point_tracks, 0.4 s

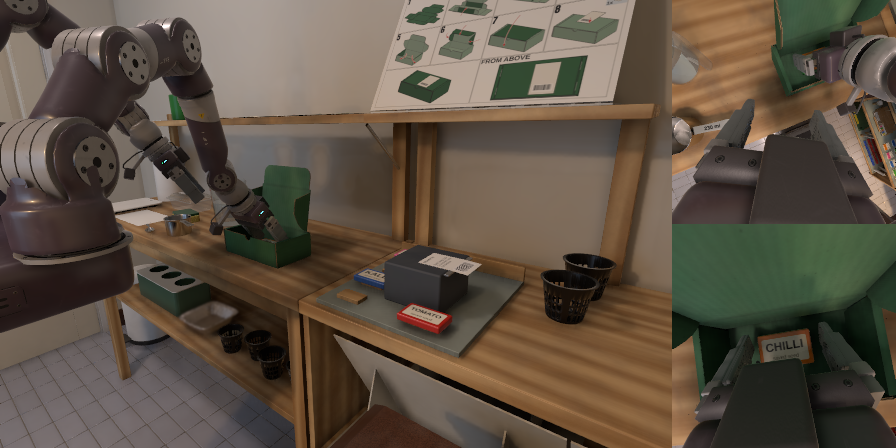R -168 39 992, 40 67 63, 76 15 -64, 94. L -352 -77 971, 55 74 39, 31 25 -92, 80. Base. Camera 1134, -3 -96 -27
0: (245.0, 205.9, 0.916)
1: (256.5, 234.3, 1.028)
2: (285.0, 242.0, 0.955)
10: (162.2, 154.4, 0.924)
11: (196.0, 196.2, 0.925)
12: (196.8, 189.3, 1.017)
base: (0.000, 0.000, 0.000)

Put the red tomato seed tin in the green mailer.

0: (238.6, 183.4, 0.873)
1: (251.5, 215.6, 0.985)
2: (280.8, 222.1, 0.913)
